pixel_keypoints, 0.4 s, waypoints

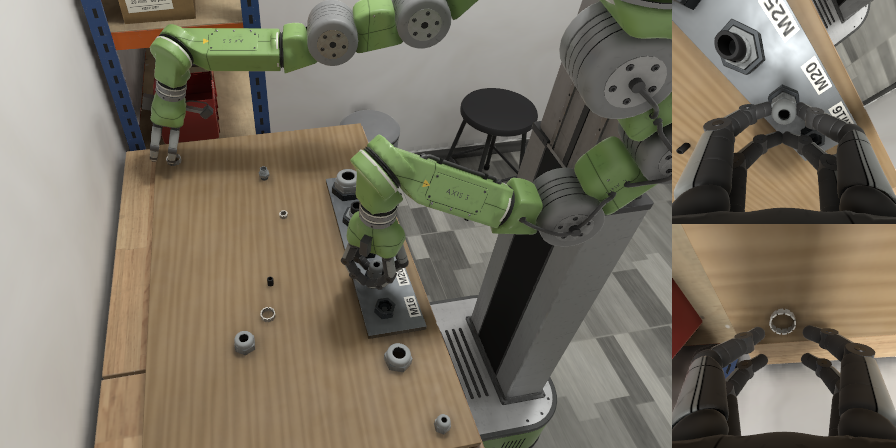R -388 -169 1240, -30 68 67, 12 72 -68, 42, tips 18 -28 146, 18 29 146, -18 29 146, -18 -28 146. L 65 91 984, -1 69 72, 89 34 -31, 21, tips 19 18 146, 18 -19 146, -18 -7 142, -18 4 142. Base. Camera 832, 1 -69 -72

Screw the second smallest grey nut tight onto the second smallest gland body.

R334322500330374502327402498t500499500i500500500m500500500r500500500 L533499512531575509529559514t500484494i500523491m500509495r500491496 B500500500
